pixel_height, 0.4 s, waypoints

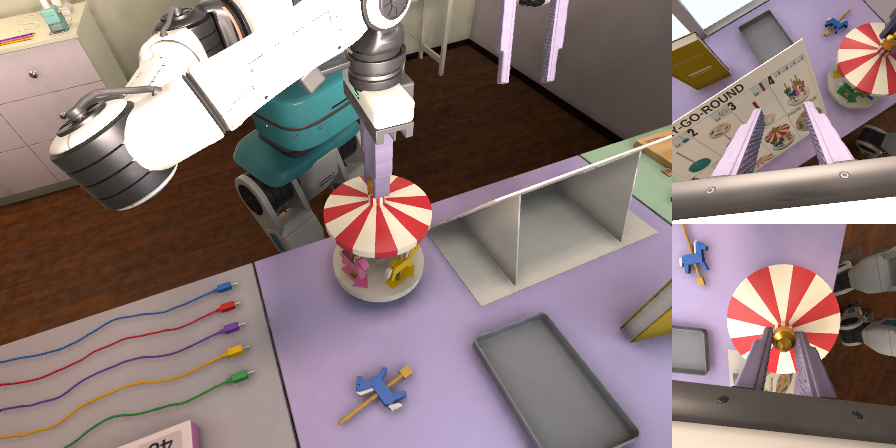R 26 389 427, 0 100 0, -28 0 96, 29. L 259 298 541, -6 84 -54, -99 0 10, 52. Base. Camera 629, -7 75 66, 100 9 0

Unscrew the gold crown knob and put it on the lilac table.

R373176261500512500471 L525073331 B500500500
